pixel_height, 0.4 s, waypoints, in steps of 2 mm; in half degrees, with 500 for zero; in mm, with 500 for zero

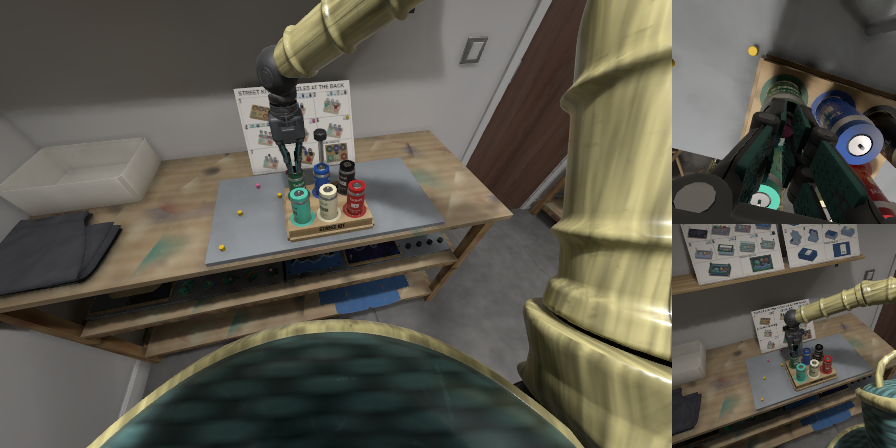R -121 381 547, 0 100 1, 98 0 22, 9. Camera 1378, 0 76 65, 100 0 0

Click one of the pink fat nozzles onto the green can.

R292163501499500500491
